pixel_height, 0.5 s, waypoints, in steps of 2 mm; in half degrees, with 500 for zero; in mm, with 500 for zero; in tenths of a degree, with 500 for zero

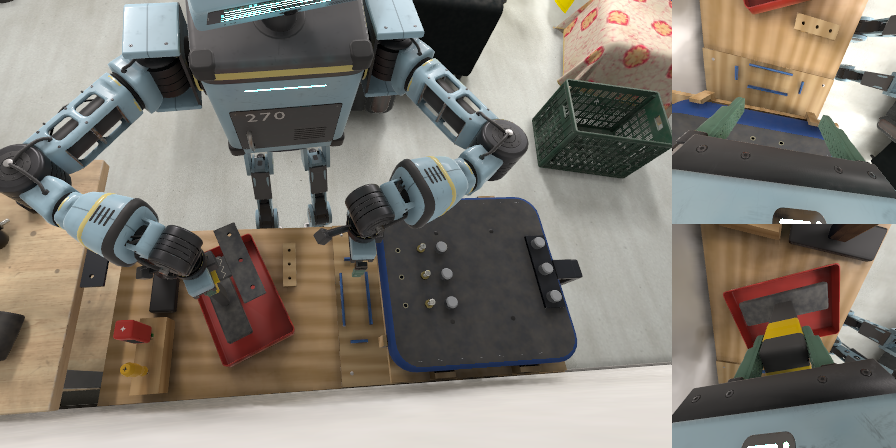R -236 839 215, 0 100 0, -47 0 88, 50. L 102 784 280, 0 100 0, -6 0 100, 104. Base. Camera 1836, 7 91 40, 100 -7 0

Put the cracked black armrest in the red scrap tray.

R211286469501499500526 L354248526 B500500500
